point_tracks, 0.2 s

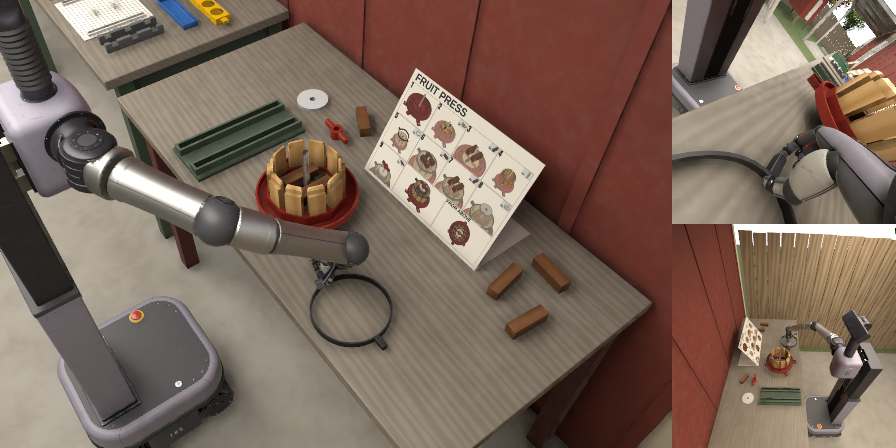R -28 122 1507, 4 69 73, -59 -57 57, 14, tips 14 22 104, 14 60 105, 5 37 55, -8 34 49. Base. Camera 1245, 0 -64 -77
0: (320.4, 241.2, 1.420)
1: (327.4, 280.2, 1.498)
2: (318.9, 271.1, 1.517)
3: (0.014, 0.022, 0.104)
4: (0.014, 0.060, 0.105)
5: (0.005, 0.037, 0.055)
6: (-0.008, 0.034, 0.049)
base: (0.000, 0.000, 0.000)

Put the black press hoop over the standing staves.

0: (320.3, 236.4, 1.408)
1: (325.7, 274.1, 1.490)
2: (320.6, 268.7, 1.501)
3: (0.016, 0.052, 0.091)
4: (0.017, 0.030, 0.093)
5: (0.005, 0.038, 0.053)
6: (-0.008, 0.035, 0.048)
